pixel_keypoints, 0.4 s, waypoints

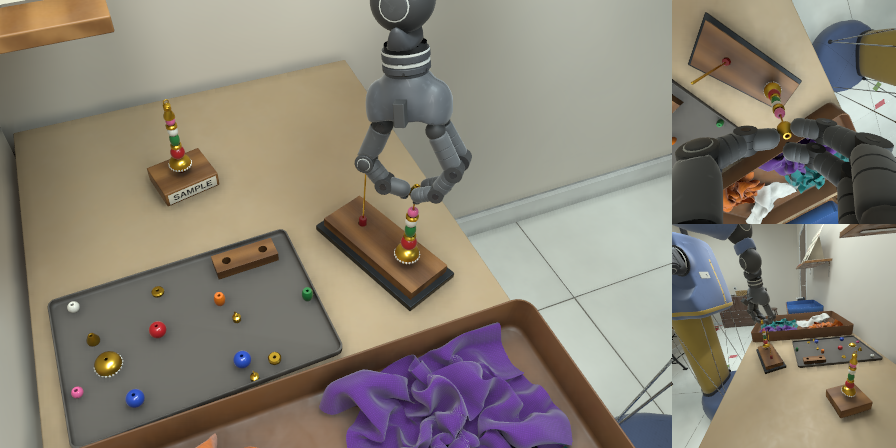R 108 -40 890, 11 85 52, 94 8 -34, 7, tips 0 -17 159, 15 16 161, -15 10 159. Base. Camera 820, 1 -66 -75

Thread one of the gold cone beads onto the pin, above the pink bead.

R571343508568463507584465509t500502499i500498499m500500500 B500500500
